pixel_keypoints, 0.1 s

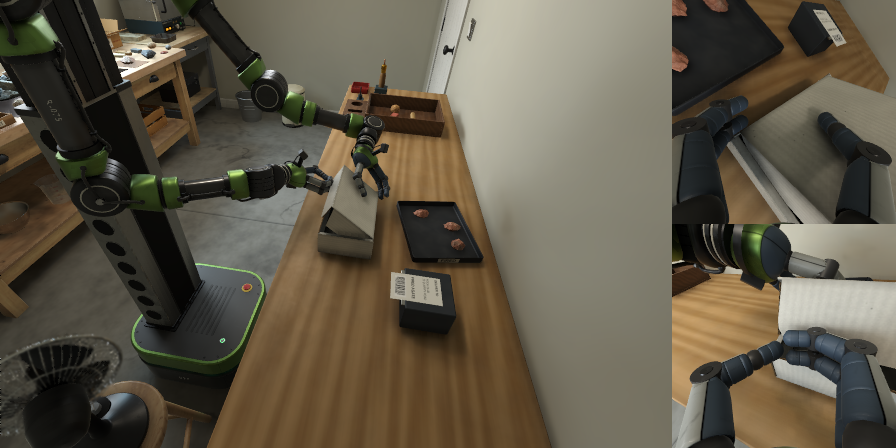R -15 -134 988, 91 11 40, 24 65 -72, 0, tips 0 -9 129, 12 8 130, -12 9 130. L 114 -95 965, 21 96 -20, -71 1 -71, 78, tips 0 47 146, 12 -47 147, -12 -48 146. Base. Camera 1476, 5 -75 -66

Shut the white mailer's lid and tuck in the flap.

R463415493496431508499438502t500498501i500503502m500501501 L527399502528451510544453495t500490499i500507500m500509500 B500500500
